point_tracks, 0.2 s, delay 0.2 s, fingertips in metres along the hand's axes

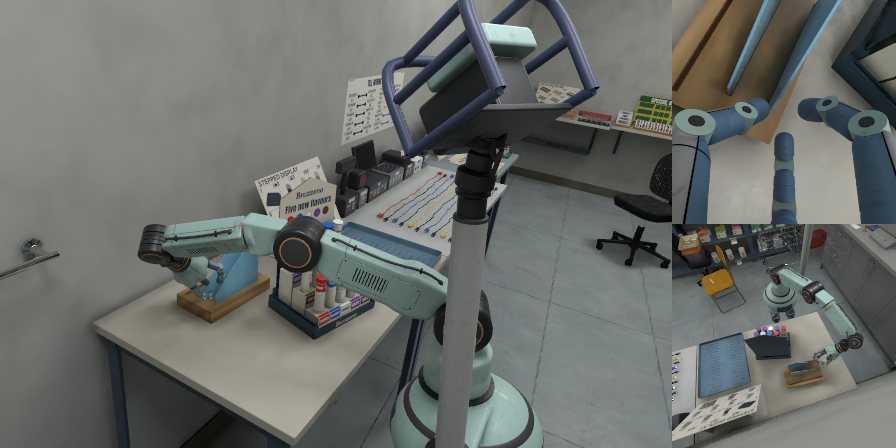R -341 166 1335, 29 48 83, 84 28 -46, 28, tips 0 -22 146, 19 11 147, -19 11 147. Base. Camera 853, 11 -90 -41
0: (186.6, 266.1, 1.235)
1: (204.2, 280.8, 1.345)
2: (216.9, 286.7, 1.324)
3 thumb: (0.000, -0.022, 0.146)
4 index: (0.019, 0.011, 0.147)
5 middle: (-0.019, 0.011, 0.147)
base: (0.000, 0.000, 0.000)

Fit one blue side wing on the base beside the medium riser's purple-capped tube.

0: (189.5, 269.1, 1.246)
1: (206.6, 283.3, 1.357)
2: (219.4, 289.3, 1.335)
